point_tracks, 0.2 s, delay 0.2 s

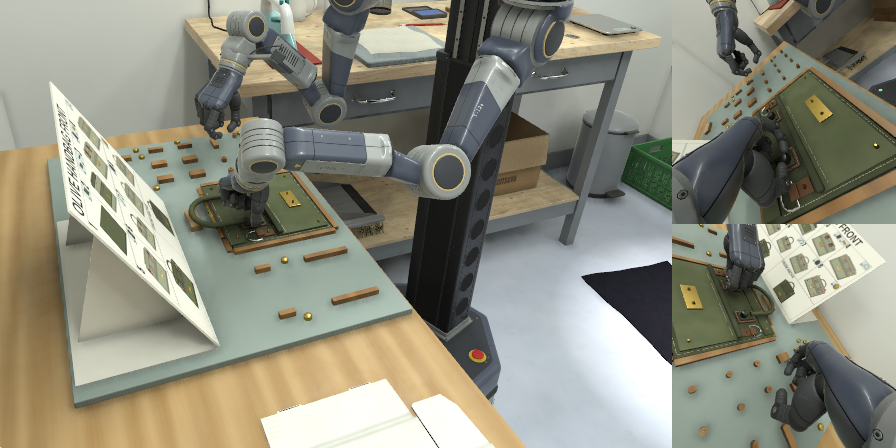R -241 -189 1306, -4 83 55, -51 46 -73, 11, tips 17 28 106, 18 66 108, 6 43 74, -10 40 66, -22 39 59. L -152 -6 1123, -4 83 55, 41 52 -75, 2, tips 12 -35 106, 24 -59 109, 7 -45 70, -10 -42 62, -22 -41 56. Base. Camera 640, 4 -84 -55
0: (219.6, 81.7, 1.240)
1: (228.0, 132.8, 1.317)
2: (218.7, 137.9, 1.295)
3: (0.017, 0.028, 0.106)
4: (0.018, 0.066, 0.108)
5: (0.006, 0.043, 0.074)
6: (-0.010, 0.040, 0.066)
7: (-0.022, 0.039, 0.059)
10: (250.6, 162.0, 1.056)
11: (255.0, 222.6, 1.114)
12: (251.3, 216.4, 1.131)
13: (0.012, -0.035, 0.106)
14: (0.024, -0.059, 0.109)
15: (0.007, -0.045, 0.070)
16: (-0.010, -0.042, 0.062)
17: (-0.022, -0.041, 0.056)
base: (0.000, 0.000, 0.000)

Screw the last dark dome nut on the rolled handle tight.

0: (219.5, 81.8, 1.240)
1: (227.9, 132.8, 1.318)
2: (218.6, 137.9, 1.295)
3: (0.017, 0.028, 0.107)
6: (-0.010, 0.040, 0.065)
7: (-0.022, 0.039, 0.060)
10: (250.6, 162.4, 1.056)
11: (255.0, 223.0, 1.114)
12: (251.2, 216.7, 1.131)
13: (0.006, -0.034, 0.107)
14: (0.030, -0.060, 0.109)
15: (0.007, -0.045, 0.069)
16: (-0.010, -0.042, 0.061)
17: (-0.022, -0.041, 0.055)
